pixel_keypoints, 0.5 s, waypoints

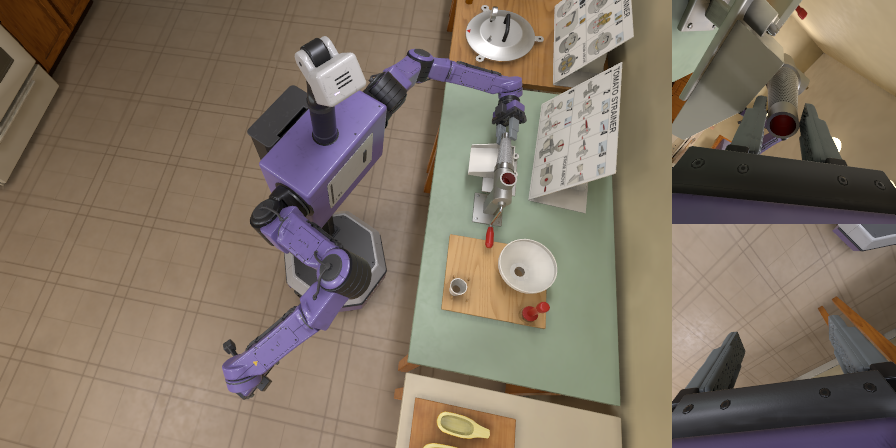R -202 413 1151, 5 38 92, 61 -75 27, 94. L 559 -279 1388, -20 91 -36, 47 -24 -85, 38. Base. Camera 1378, -5 -38 -93

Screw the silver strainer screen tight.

R415722500 L670328499677375519660368482 B500500500
